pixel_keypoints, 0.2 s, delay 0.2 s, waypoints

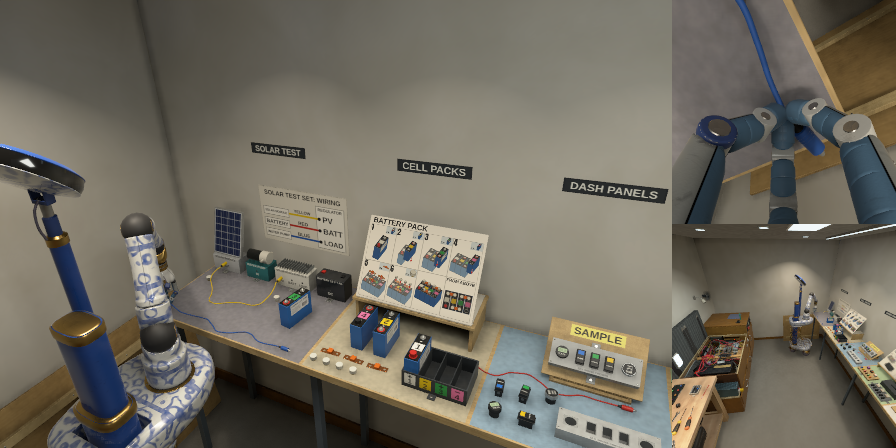R -668 306 1896, 6 90 43, -100 6 1, 0, tips 0 -6 147, 9 5 148, -7 3 147. Base. Camera 1114, -6 -90 -44

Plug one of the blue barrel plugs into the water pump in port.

R327569498335608498330608498t500510495i485492491m513494492 B500501500
